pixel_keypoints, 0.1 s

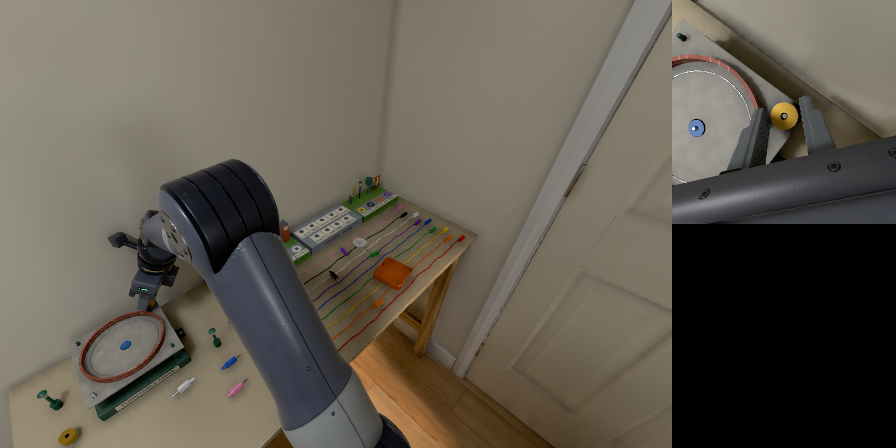R -434 170 687, -48 72 51, -10 -62 78, 31. Base. Camera 1428, 0 -78 -62

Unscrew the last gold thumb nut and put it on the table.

R313569469301625492319595498 B500500500
